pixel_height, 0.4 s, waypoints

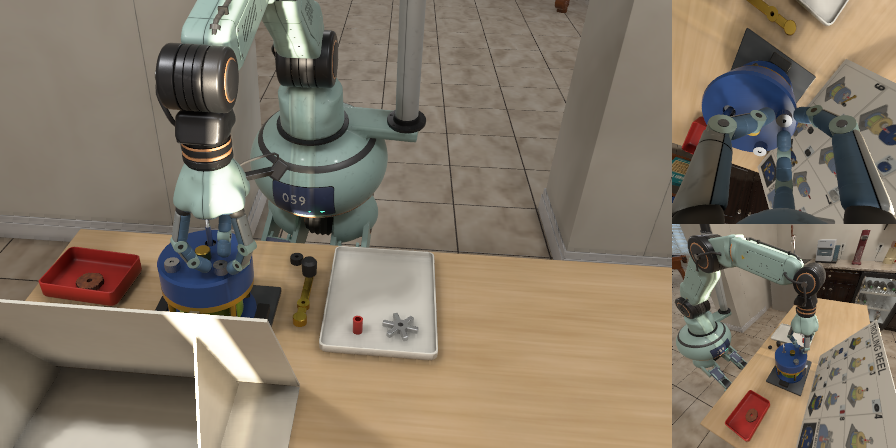R -152 508 656, -1 100 0, -7 0 -100, 26, tips 0 -21 146, 18 11 147, -18 10 146. Base. Camera 661, 0 57 82, 100 0 0

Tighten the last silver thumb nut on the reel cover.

R219258153501398500500t500501500i499499500m500500500 B499500500
